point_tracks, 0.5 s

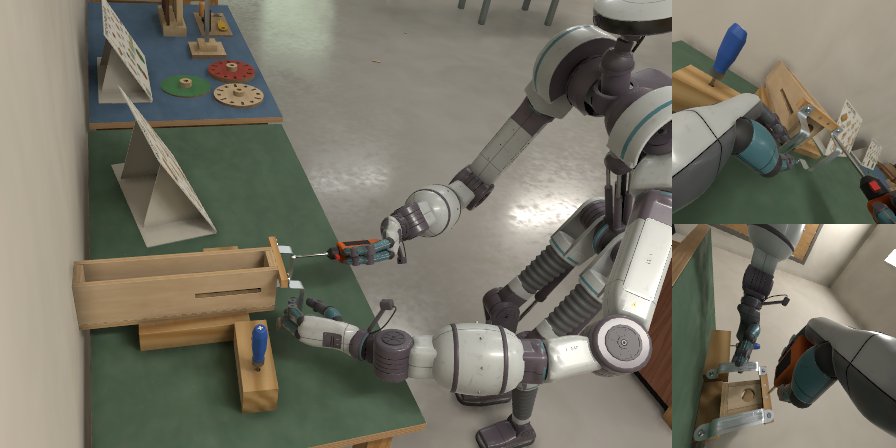R 26 72 1467, -94 20 -29, 31 12 -94, 35, tips 13 31 152, 30 84 154, 7 90 155. L -74 184 1407, -37 -34 86, 93 -10 36, 18, tips 22 -39 153, 30 -77 155, 6 -78 155. Base. Camera 1888, 13 -79 -60
0: (392.3, 242.9, 1.502)
1: (342.3, 251.7, 1.494)
2: (350.1, 255.5, 1.441)
3: (0.013, 0.031, 0.152)
4: (0.030, 0.084, 0.154)
5: (0.007, 0.090, 0.155)
10: (321.3, 330.1, 1.304)
11: (310.3, 302.8, 1.414)
12: (294.4, 305.3, 1.400)
13: (0.022, -0.039, 0.153)
14: (0.030, -0.077, 0.155)
15: (0.006, -0.078, 0.155)
base: (0.000, 0.000, 0.000)

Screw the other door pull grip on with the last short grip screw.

0: (396.5, 242.1, 1.504)
1: (347.6, 251.5, 1.489)
2: (353.4, 254.1, 1.451)
3: (0.015, 0.070, 0.139)
4: (0.029, 0.061, 0.146)
5: (0.007, 0.077, 0.151)
10: (321.2, 330.1, 1.303)
11: (310.2, 302.7, 1.414)
12: (294.4, 305.3, 1.400)
15: (0.006, -0.078, 0.154)
